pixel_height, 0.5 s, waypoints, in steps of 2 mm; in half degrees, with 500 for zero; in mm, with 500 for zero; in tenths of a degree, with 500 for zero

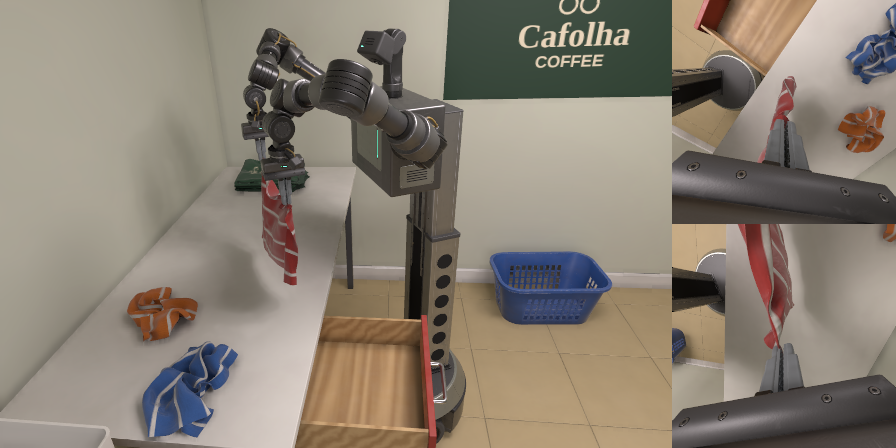R -285 532 1566, 0 100 0, -95 0 -30, 2. L -162 531 1185, 0 100 0, -95 0 -30, 3. Base. Camera 1723, -2 46 89, 100 4 0

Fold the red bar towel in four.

R261155596500500500498 L286198596500500500497 B353516373
